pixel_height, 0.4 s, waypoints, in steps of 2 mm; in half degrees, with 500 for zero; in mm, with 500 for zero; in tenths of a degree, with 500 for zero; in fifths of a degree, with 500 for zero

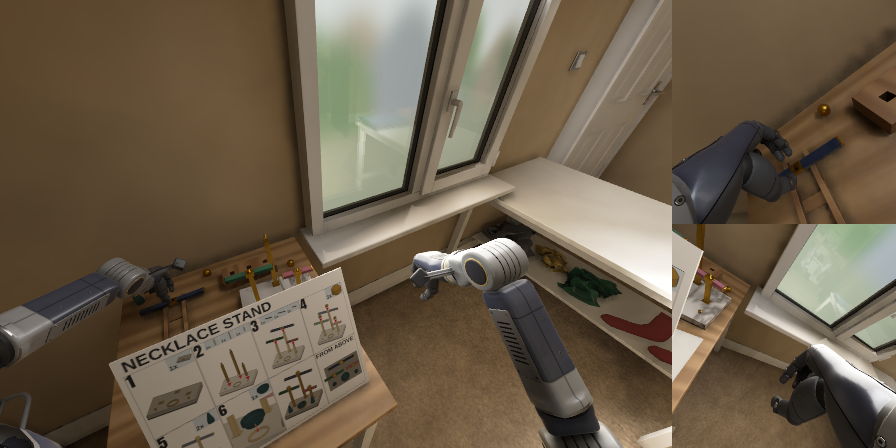R 200 505 372, 0 100 0, -23 0 97, 11, tips 15 29 124, 15 65 125, 6 43 74, -10 40 66, -22 39 60. L -493 639 452, 0 100 0, 48 0 -88, 24, tips 14 -27 124, 24 -67 126, 7 -67 125, -10 -40 66, -21 -40 59. Base. Head 4 39. Camera 1435, 0 63 77, 100 0 0

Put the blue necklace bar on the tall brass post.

R420288465500500500499t500500500i500499500m500500500l501500499 L171299383500500500501t500500500i500500500m500500500r500499500l500500499
